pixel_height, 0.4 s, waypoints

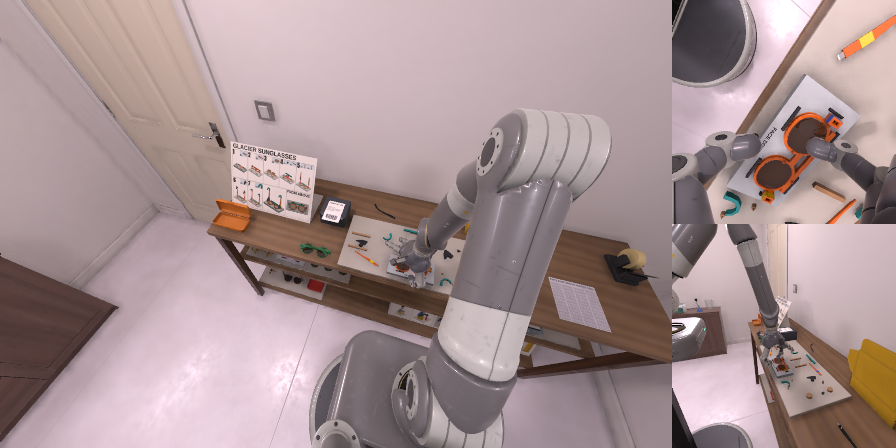R 274 819 399, -2 100 7, -26 -8 96, 46, tips 0 -36 158, 30 125 157, 0 34 160, -30 125 157. Base. Camera 869, 0 80 61, 100 0 0

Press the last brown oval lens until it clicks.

R405271031503500501501t500500500i500500500m500500500r500500500 B500500500
